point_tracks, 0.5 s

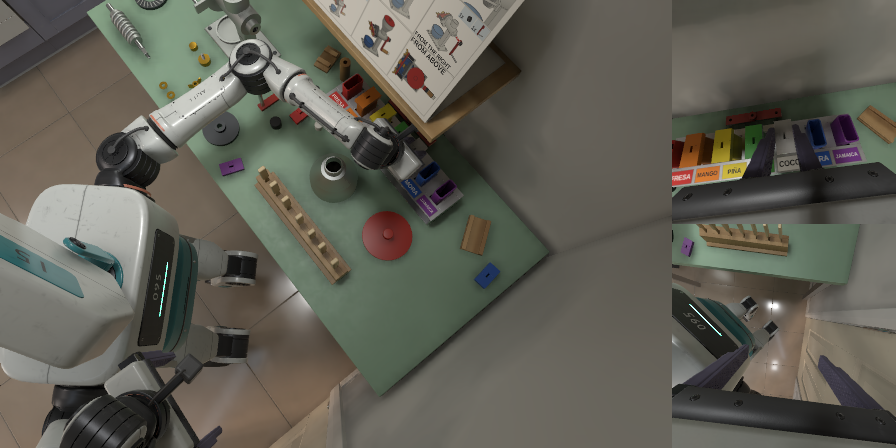R -232 272 691, 0 23 97, 59 78 -18, 128. L 183 -175 1018, 46 -15 88, 61 77 -18, 31. Camera 1063, 0 -23 -97
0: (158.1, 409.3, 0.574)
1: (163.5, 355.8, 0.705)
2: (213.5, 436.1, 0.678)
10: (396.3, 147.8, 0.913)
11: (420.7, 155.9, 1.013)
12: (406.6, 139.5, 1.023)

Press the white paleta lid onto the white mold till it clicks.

0: (158.1, 409.4, 0.574)
1: (163.5, 355.8, 0.705)
2: (213.4, 436.1, 0.678)
10: (396.5, 149.0, 0.922)
11: (418.7, 156.1, 1.024)
12: (407.2, 142.7, 1.032)
